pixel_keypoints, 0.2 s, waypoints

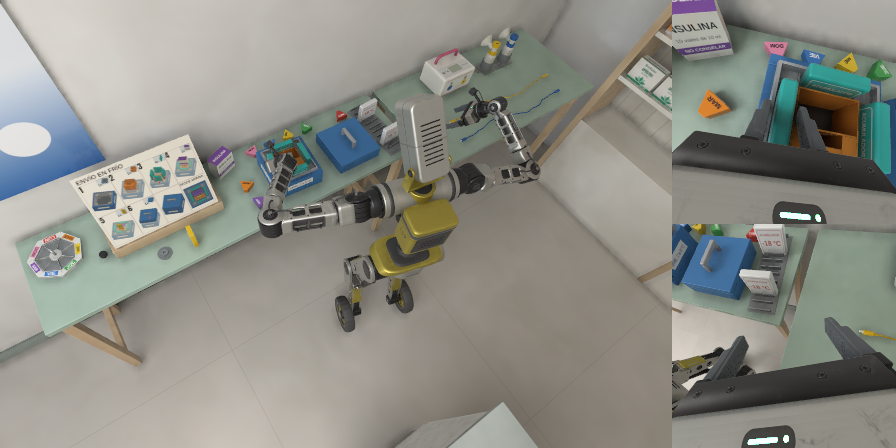R 509 -463 1762, -64 4 77, 51 -73 45, 107. L -266 -264 1714, -39 -16 91, 86 -40 30, 36. Base. Camera 1509, 8 -48 -87

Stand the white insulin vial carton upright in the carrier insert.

R639331500 L444402487 B500500500
